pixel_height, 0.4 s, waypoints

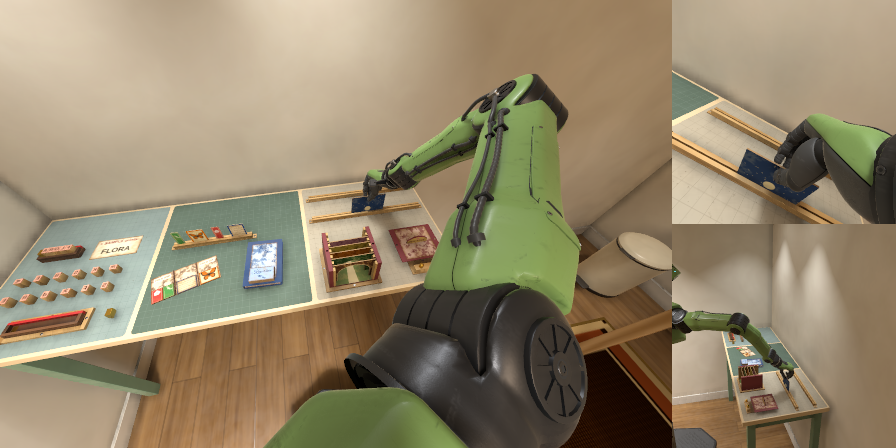R 114 568 622, -16 98 6, -19 -9 98, 5, tips 15 36 124, 24 57 125, 6 55 125, -10 40 66. Base. Head -43 49. Camera 660, 0 76 66, 100 0 0

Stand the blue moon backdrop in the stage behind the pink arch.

R368195092500500500495t500505500i499496500m500495500r500500501 B500500500
